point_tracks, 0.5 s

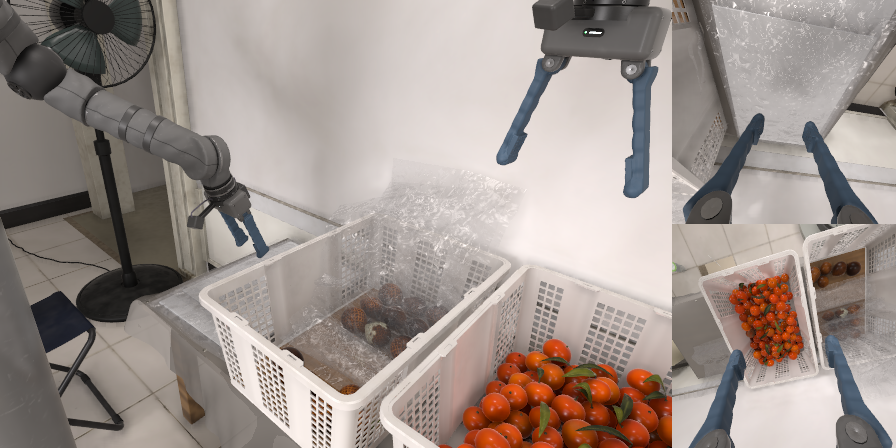R 259 -63 483, -3 91 42, -68 -33 66, 124. L -199 47 1007, 23 71 66, -75 -30 59, 62. Camera 624, 3 -91 -42
0: (595.4, 53.0, 0.432)
1: (638.0, 184.5, 0.436)
2: (504.9, 153.1, 0.530)
10: (230.0, 205.1, 0.928)
11: (239.4, 237.3, 1.031)
12: (261.4, 248.8, 0.983)

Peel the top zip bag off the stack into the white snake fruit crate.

0: (595.3, 53.0, 0.433)
1: (637.8, 184.4, 0.436)
2: (504.8, 153.1, 0.531)
10: (233.1, 248.1, 0.973)
11: (242.4, 274.5, 1.077)
12: (263.5, 287.2, 1.028)
